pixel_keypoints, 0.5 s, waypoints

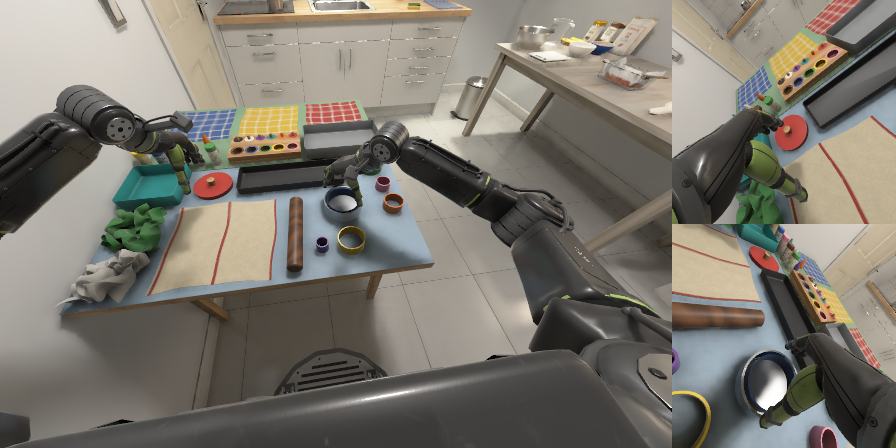R 18 -89 645, 0 61 79, -77 -50 39, 96, tips 15 -14 122, 21 108 123, 4 108 124, -13 109 120, -28 106 101. L -357 -126 557, 0 62 79, 14 78 -61, 96, tips 15 12 123, 21 -106 124, 4 -106 125, -13 -107 122, -28 -104 102. Base. Camera 518, 0 -61 -79

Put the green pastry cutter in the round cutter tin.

R511373473526445472495416481t499501500i500500500m500500500r500500500l500500500 L328355500 B500500500
